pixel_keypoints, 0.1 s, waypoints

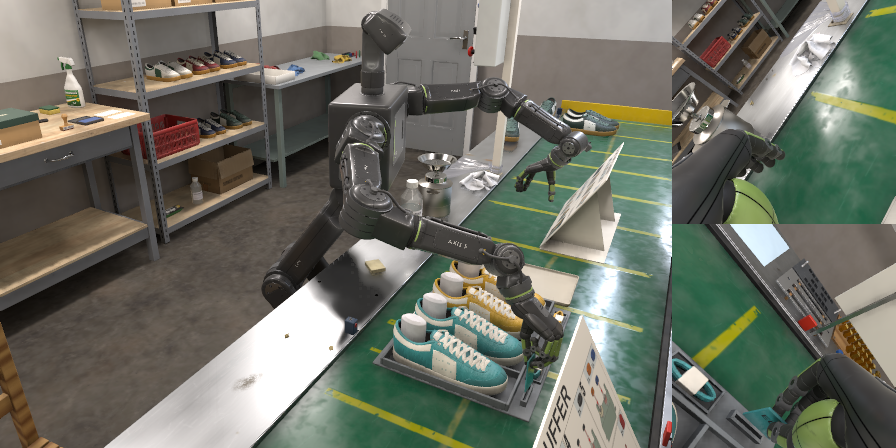R 406 280 1125, -15 95 28, 88 26 -40, 0, tips 15 38 125, 21 52 124, 2 49 123, -10 40 66, -22 39 60. L 666 -103 1813, -2 91 42, 55 36 -75, 94, tips 15 7 124, 21 -101 126, 4 -101 125, -13 -102 121, -28 -99 105. Base. Camera 837, -1 -90 -43

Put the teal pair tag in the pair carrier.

R712625504690701502700706503t500511497i499493497m501495497r500500500l500500500 L705400501714461498684444502t500501500i500500500m500499500r500500501 B500500500
